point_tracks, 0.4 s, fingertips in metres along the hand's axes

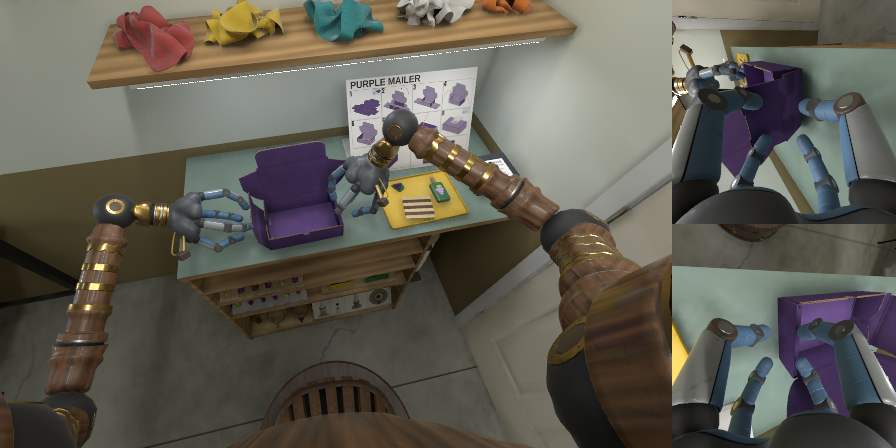R 28 -60 884, -42 57 70, -78 -62 3, 58, tips 0 -39 179, 39 1 179, 1 39 179, -39 0 179. L -267 -7 836, 83 8 55, -19 97 15, 65, tips 0 42 179, 54 0 178, 0 -42 179, -42 0 179. Base. Head -7 57. Camera 1644, 0 -54 -84
0: (364.5, 175.2, 0.800)
1: (354.9, 211.1, 0.883)
2: (334.2, 194.8, 0.886)
3 thumb: (0.000, -0.039, 0.179)
4 index: (0.039, 0.001, 0.179)
5 middle: (0.001, 0.039, 0.179)
6 ring: (-0.039, 0.000, 0.179)
10: (192.7, 216.8, 0.770)
11: (237.4, 235.2, 0.843)
12: (241.8, 205.7, 0.830)
13 thumb: (0.000, 0.042, 0.179)
14 index: (0.054, 0.000, 0.178)
15 middle: (0.000, -0.042, 0.179)
16 ring: (-0.042, 0.000, 0.179)
base: (0.000, 0.000, 0.000)
head: (-0.128, 0.998)

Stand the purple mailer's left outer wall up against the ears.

0: (362.3, 178.4, 0.809)
1: (354.6, 213.9, 0.893)
2: (333.1, 197.5, 0.897)
4 index: (0.036, -0.002, 0.179)
5 middle: (-0.003, 0.042, 0.180)
6 ring: (-0.038, 0.000, 0.179)
10: (205.7, 207.9, 0.753)
11: (245.4, 230.8, 0.836)
12: (253.4, 201.4, 0.829)
14 index: (0.046, -0.001, 0.179)
15 middle: (0.000, -0.043, 0.179)
16 ring: (-0.043, 0.000, 0.179)
